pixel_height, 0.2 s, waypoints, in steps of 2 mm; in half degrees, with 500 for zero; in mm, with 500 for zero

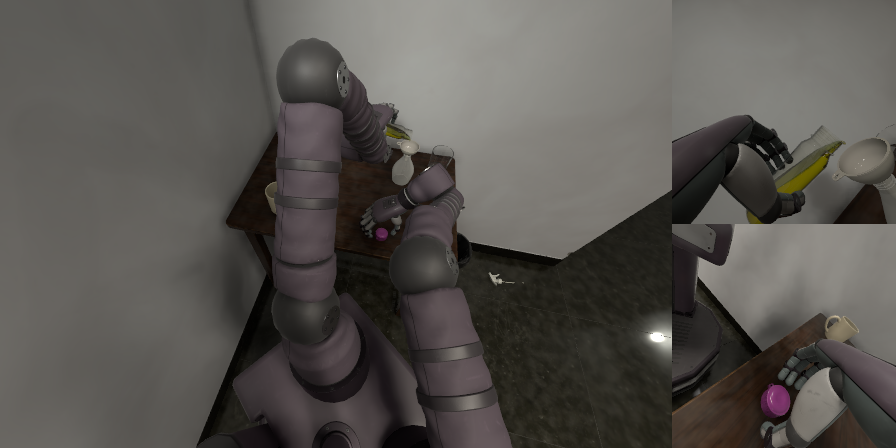R 149 737 463, 0 100 0, -100 0 -6, 60, tips 15 4 139, 21 79 141, 4 80 140, -12 80 136, -27 83 121. L 176 563 775, 32 72 62, -41 69 -59, 37, tips 16 -13 140, 21 -65 141, 4 -64 141, -12 -62 136, -28 -59 121. Camera 1431, 0 83 56, 100 0 0

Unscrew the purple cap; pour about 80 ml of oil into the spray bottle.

R383227365504500500501t500499500i500501500m500501500r500500500l500500500 L387127434501500501485t501463491i499521493m500512496r501505499l500500500
